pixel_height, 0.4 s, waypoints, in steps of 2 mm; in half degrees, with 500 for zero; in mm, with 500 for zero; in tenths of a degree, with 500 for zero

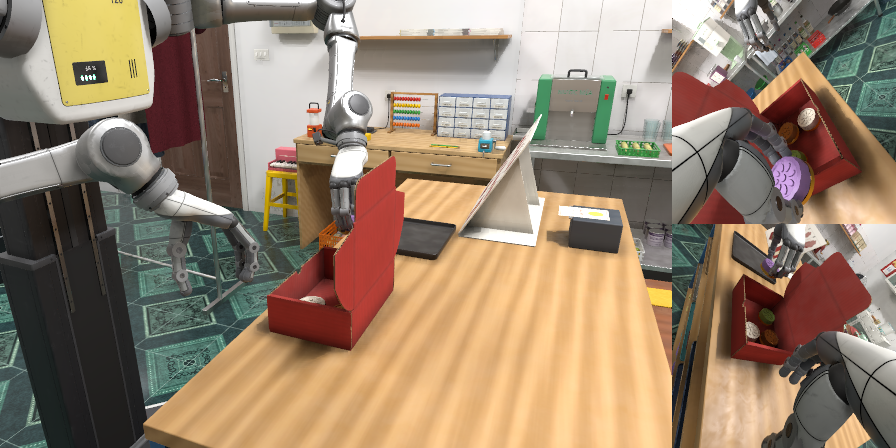R -189 348 699, 9 98 -15, 86 0 51, 71, tips 11 7 134, 25 95 136, 6 94 135, -11 95 131. L 25 375 1022, 18 98 -3, 24 -1 97, 50, tips 13 -18 134, 26 -83 135, 7 -85 135, -12 -79 131. Base. Camera 1366, -1 35 94, 100 1 0

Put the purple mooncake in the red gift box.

R213277509500500500501t500501500i500500500m500500500r500500500 L325240486499520501485t499486498i498508499m500505499r500500500
